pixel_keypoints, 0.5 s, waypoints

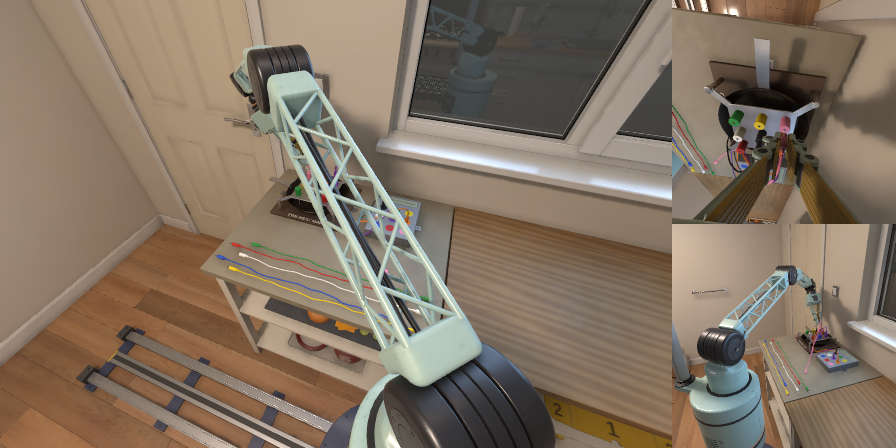R -128 -258 1120, 54 72 43, 35 -66 66, 10. Base. Camera 1560, 0 -71 -71

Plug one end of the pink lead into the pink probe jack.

R449369508467410511468406504 B500500500
